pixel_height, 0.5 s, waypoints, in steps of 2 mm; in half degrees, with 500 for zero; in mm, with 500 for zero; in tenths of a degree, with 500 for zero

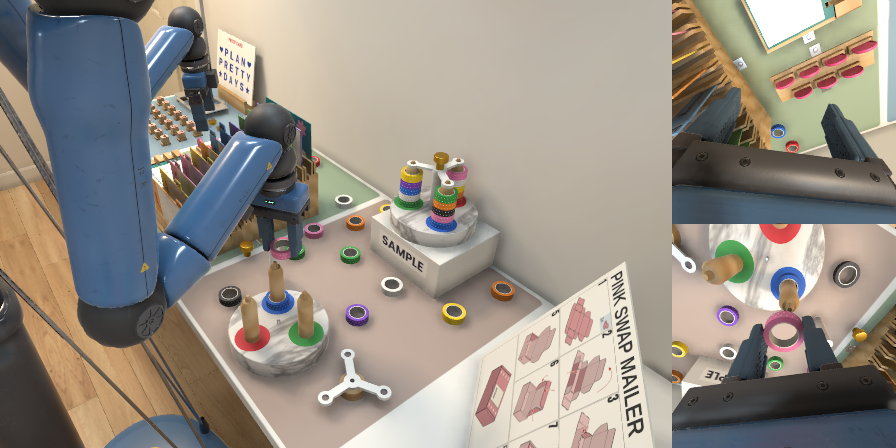R -87 550 701, 3 100 4, -94 2 34, 42. L -318 524 1183, 4 100 8, -4 -8 100, 94. Base. Camera 1573, 1 58 81, 100 -1 0

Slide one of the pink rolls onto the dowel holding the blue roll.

R273251508497500503496 L205115524 B500500500
